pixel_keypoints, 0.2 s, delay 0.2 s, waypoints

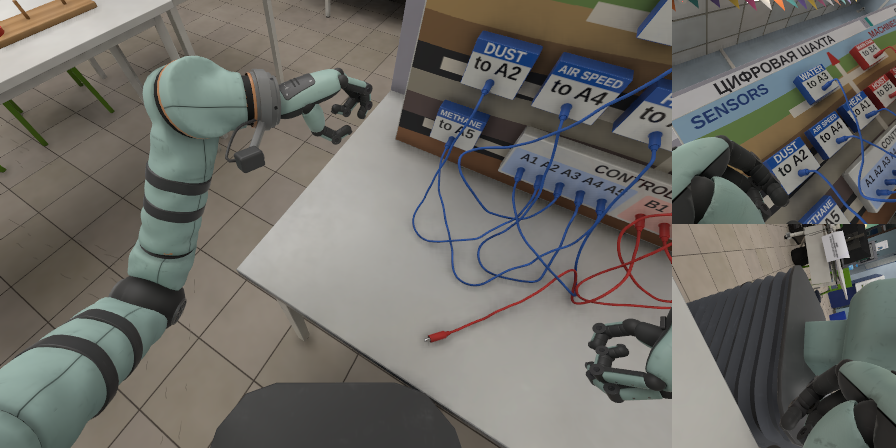R 293 153 340, -39 29 88, -56 68 -47, 7, tips 15 25 91, 15 53 91, 5 36 62. L 29 -135 394, 64 31 70, -66 69 30, 6, tips 15 -25 90, 15 -53 92, 6 -36 62. Base. Head 0 46. Camera 503, 0 -53 -85

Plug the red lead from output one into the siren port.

R785640684668652592672679597t500500500i500500500m500500500 L455260500513364501528338498t501500500i500500500m500500500 B500500500 E504499
